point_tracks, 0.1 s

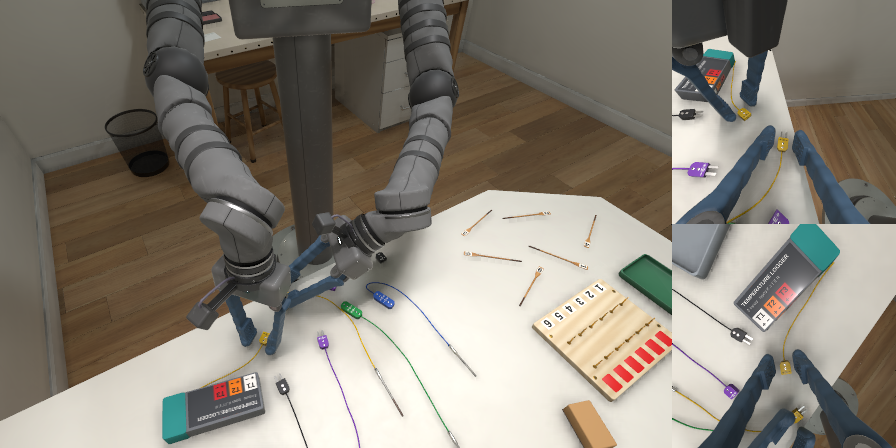R -121 183 623, -4 78 62, -94 -24 24, 26. L -86 116 685, -76 56 32, -23 -70 68, 26. Camera 1381, -1 -69 -72
0: (252.5, 286.2, 0.548)
1: (272.7, 341.7, 0.618)
2: (246.7, 332.8, 0.629)
10: (338.4, 252.0, 0.647)
11: (284.3, 278.1, 0.701)
12: (288.2, 299.6, 0.670)

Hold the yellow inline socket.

0: (253.6, 290.2, 0.556)
1: (273.5, 344.6, 0.625)
2: (247.8, 335.8, 0.636)
10: (338.4, 255.4, 0.654)
11: (284.8, 281.0, 0.708)
12: (288.6, 302.4, 0.676)
